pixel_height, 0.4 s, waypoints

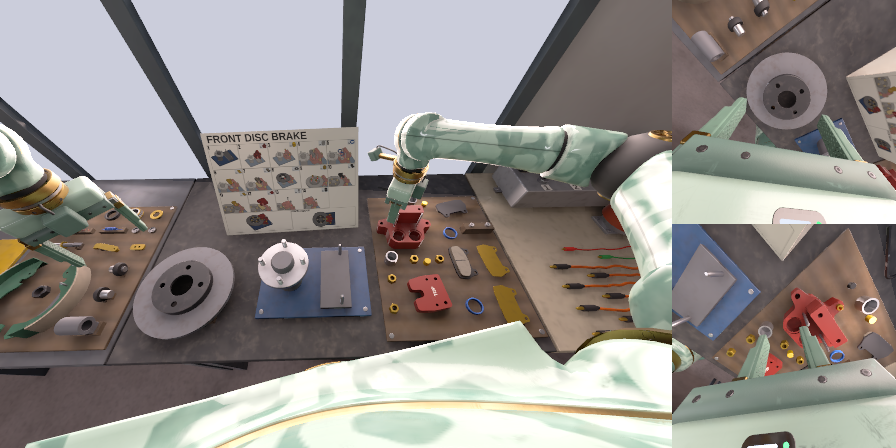R 151 444 362, 0 100 -1, 45 1 89, 44. L -438 371 227, 0 100 -1, 69 0 73, 100. Base. Head -12 54. Camera 595, 0 81 59, 100 0 0

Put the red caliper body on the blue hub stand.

R410199138501450500501 L109241223 B500500500
